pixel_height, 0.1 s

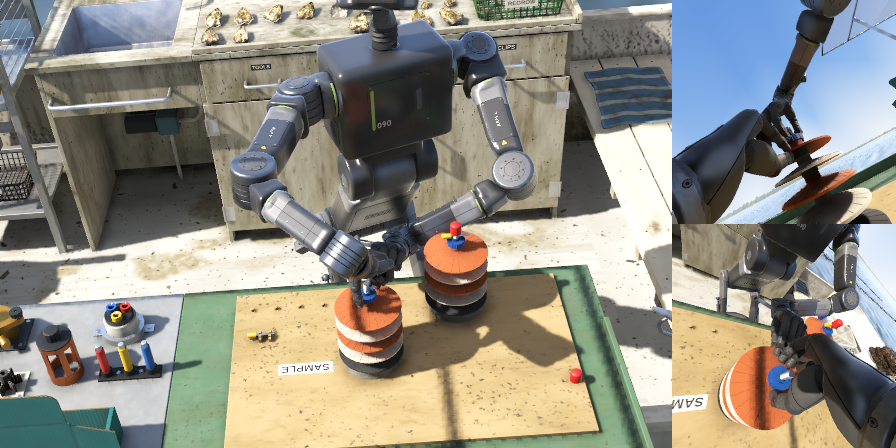R -42 1330 1387, 0 100 0, 45 0 89, 46, tips 15 16 124, 24 77 125, 6 77 126, -10 41 66, -21 39 60. L -27 1366 1447, -23 21 -95, 5 98 20, 0, tips 15 -40 124, 17 -53 125, 7 -45 63, -10 -43 56, -22 -42 51. Base. Camera 1538, -5 64 77, 100 8 0

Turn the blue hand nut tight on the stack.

R366291208500500500499t500501500i500500500m500498500r500500500l500500500 L373284170501500500500t503470485i508535478m500500500r500500500l500500500 B500500500
